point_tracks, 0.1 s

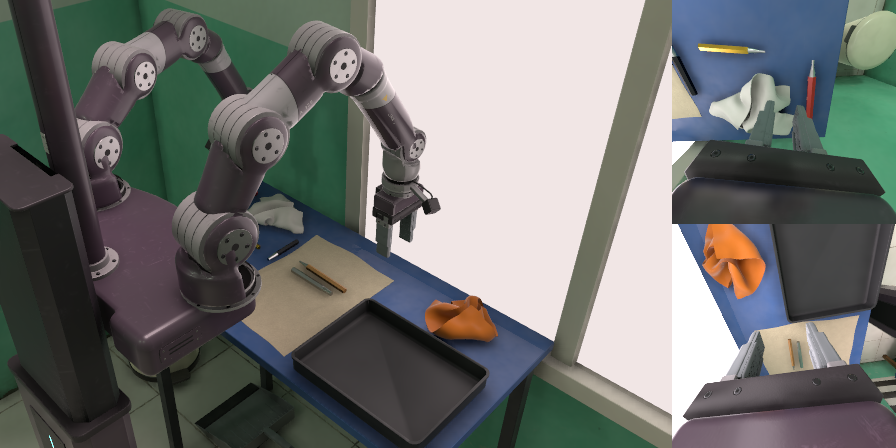R 117 35 1386, -2 82 57, -68 41 -61, 60. L -230 -111 1784, 0 82 57, -55 -48 69, 28. Base. Camera 1041, 1 -82 -58
0: (398.4, 189.2, 1.318)
1: (406.7, 232.3, 1.411)
2: (381.0, 249.4, 1.362)
10: (241.0, 137.1, 1.716)
11: (240.2, 175.2, 1.800)
12: (248.8, 183.4, 1.767)
base: (0.000, 0.000, 0.000)

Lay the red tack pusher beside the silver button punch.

0: (398.2, 189.1, 1.318)
1: (406.5, 232.3, 1.411)
2: (380.8, 249.3, 1.362)
10: (235.4, 132.0, 1.739)
11: (233.2, 169.7, 1.824)
12: (244.6, 177.5, 1.793)
